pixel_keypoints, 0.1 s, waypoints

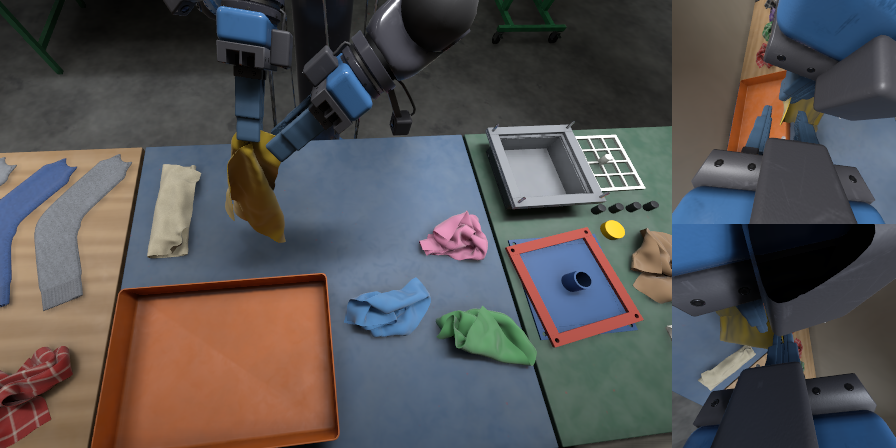R -111 -120 388, -13 90 42, 3 43 -90, 3. L -70 -109 394, -78 49 39, -2 -64 77, 34. Base. Camera 704, 6 -39 -92

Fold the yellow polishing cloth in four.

R415196500415358495412361505 L517281501446366487442385514 B500500500
